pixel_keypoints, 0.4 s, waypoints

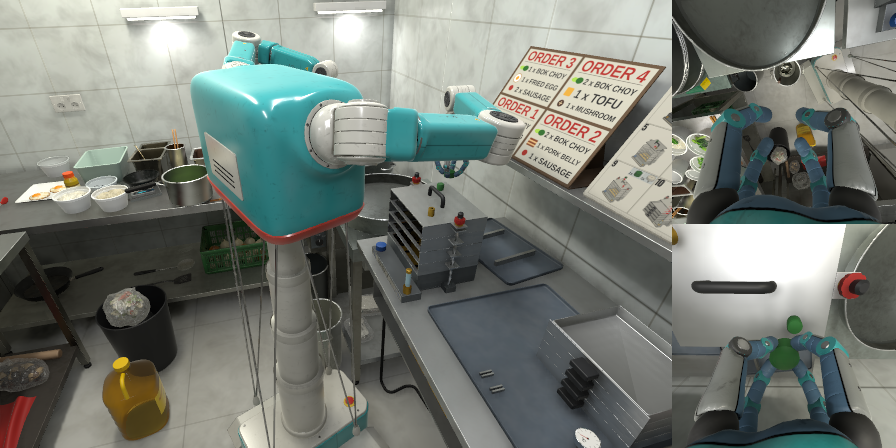R 341 -158 1134, 2 86 51, 51 -45 73, 25, tips 0 -18 123, 19 0 123, 0 21 123, -20 0 123. L -30 -315 1347, 2 86 52, 75 33 -57, 40, tips 0 26 123, 26 0 123, 0 -27 123, -27 0 123. Base. Camera 746, -2 -86 -52

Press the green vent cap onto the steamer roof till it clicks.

R614365515607426519611421510t500514494i482500491m499480490r519500491 L490316500496370502486365497t500500500i501500500m500500500r500500500 B500500500
